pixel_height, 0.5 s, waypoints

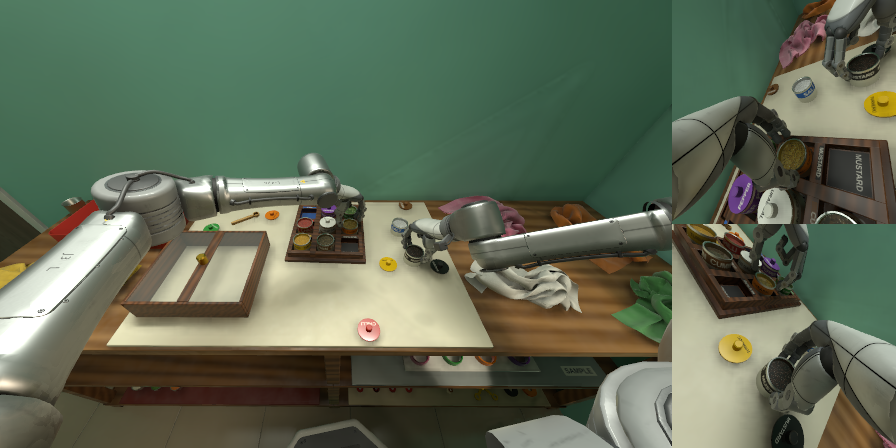R 239 515 447, 0 100 0, -44 0 90, 50, tips 13 19 134, 25 85 135, 7 84 135, -11 44 71. L 45 485 558, 1 100 0, -81 1 -58, 52, tips 13 -16 134, 26 -84 136, 7 -83 135, -11 -47 60. Base. Camera 566, 0 67 74, 100 0 0

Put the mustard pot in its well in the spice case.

R414251050500500500483t501517497i499489499m500490498r500500495 L355241093502514499509t499504500i499496500m500495500r500503510 B500500500
